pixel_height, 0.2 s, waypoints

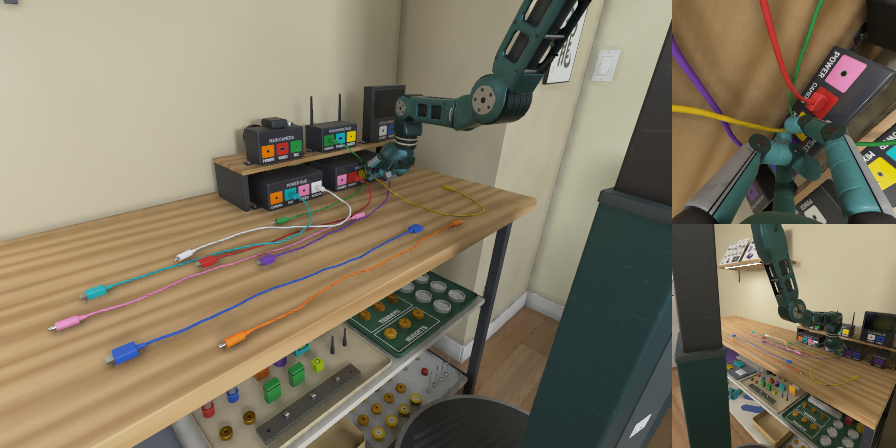R 117 336 1060, -47 70 53, -47 -71 52, 16, tips 0 30 106, 9 5 150, -8 5 150. Base. Camera 370, 0 42 91, 100 -1 0

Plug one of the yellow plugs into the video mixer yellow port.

R373177034500500500503t500500500i482489487m518489487 B500500500
